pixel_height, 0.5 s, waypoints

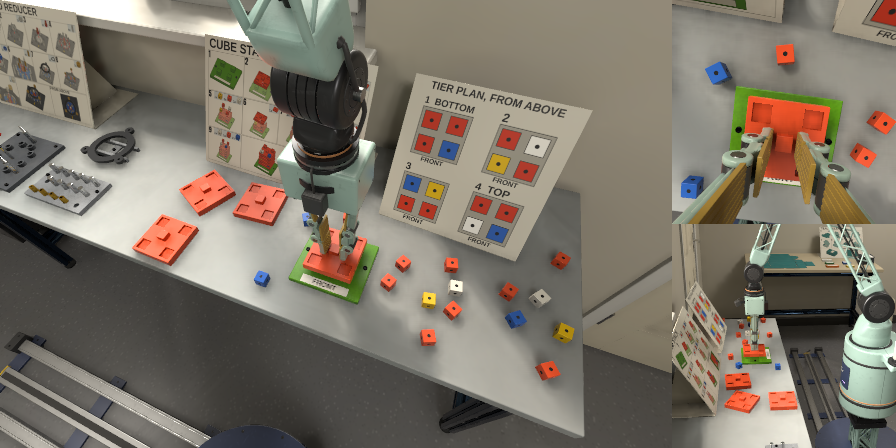R -26 551 350, 0 100 0, 93 0 -38, 30. Camera 619, -3 81 59, 100 4 0

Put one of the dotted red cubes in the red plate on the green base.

R335232089500497500505
